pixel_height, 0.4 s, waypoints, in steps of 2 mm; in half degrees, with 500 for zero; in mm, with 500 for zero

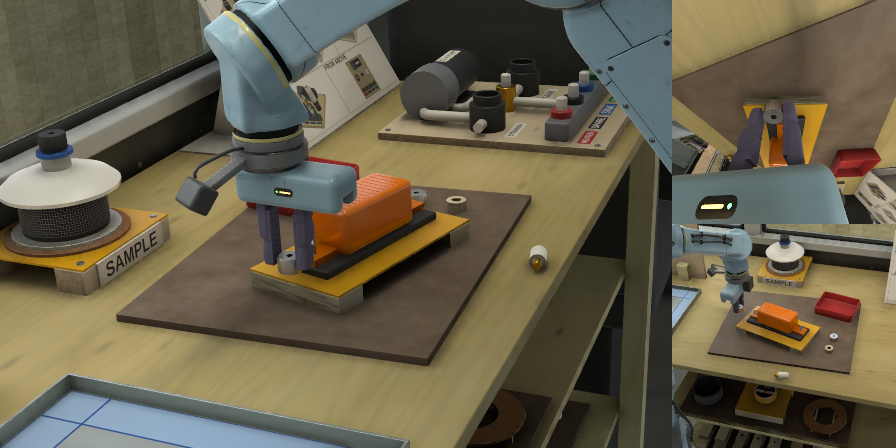R -79 402 927, 0 100 0, -88 -1 47, 22. Camera 1331, -2 38 93, 100 6 0

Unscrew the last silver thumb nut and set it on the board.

R270295446500522500495
